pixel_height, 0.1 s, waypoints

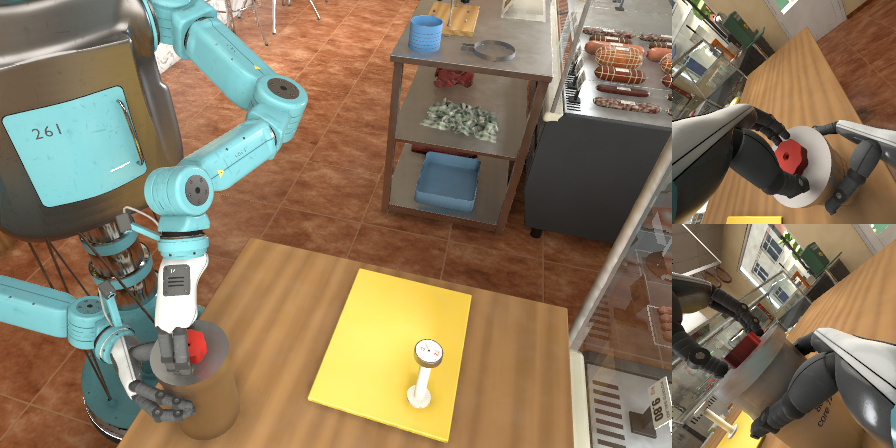R -215 683 423, 100 3 2, 2 0 -100, 96, tips 15 -11 123, 21 104 124, 4 103 125. L -211 609 424, 0 100 0, -10 -1 100, 60, tips 16 -9 125, 24 -84 126, 6 -84 125. Base. Camera 799, 0 67 75, 100 -1 0

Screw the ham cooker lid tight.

R192371116500500501489t502534504i499480504m500484500 L184343191499470500499t500500500i500499500m500500500 B500500500
